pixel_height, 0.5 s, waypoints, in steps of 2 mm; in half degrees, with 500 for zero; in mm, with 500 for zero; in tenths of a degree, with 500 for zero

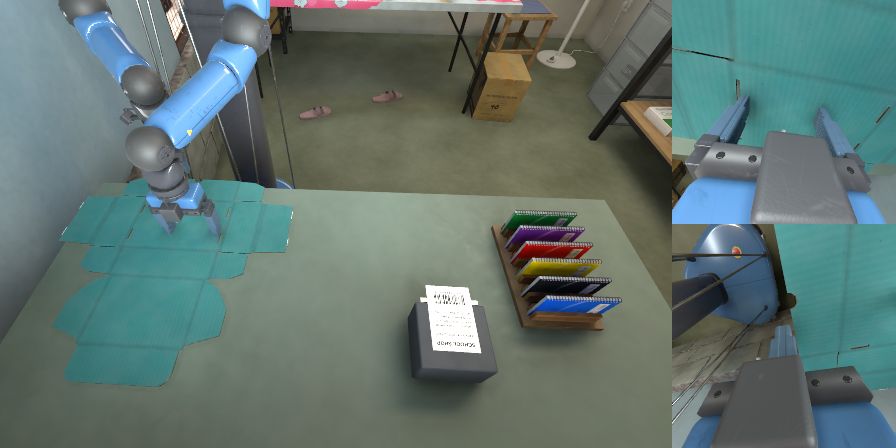R -383 588 622, 0 100 0, -8 0 -100, 0. L -313 600 443, 0 100 -1, -100 0 5, 94. Base. Camera 1455, 1 80 60, 100 -1 0

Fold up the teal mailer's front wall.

R181168433500500500501 L194229423500500500501
